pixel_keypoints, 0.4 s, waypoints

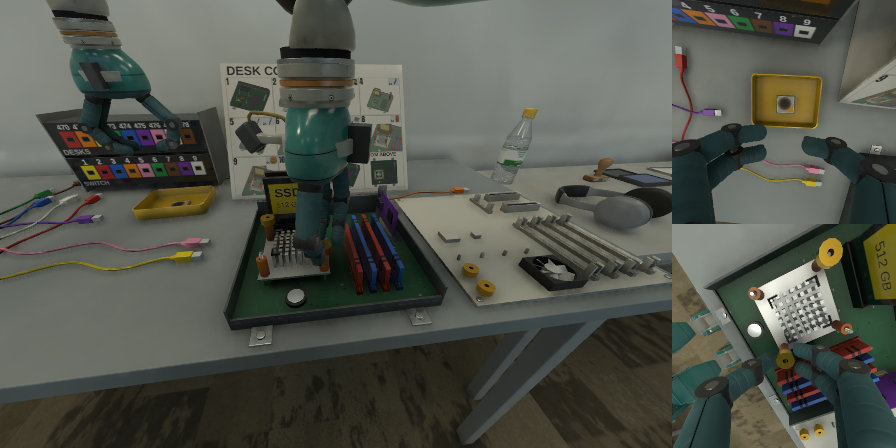R -15 22 267, 0 83 55, 24 -53 81, 21, tips 0 -19 146, 12 18 146, -12 19 147. L -337 -130 403, -3 79 61, 98 -10 17, 33, tips 0 26 130, 12 -24 131, -12 -25 131. Base. Head -8 33. Camera 235, 0 -84 -54

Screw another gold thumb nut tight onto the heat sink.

R484370499499541505478513496t500499500i500501500m500499500 L274271501328390499298392501t500500500i500500500m500500500 B500500500
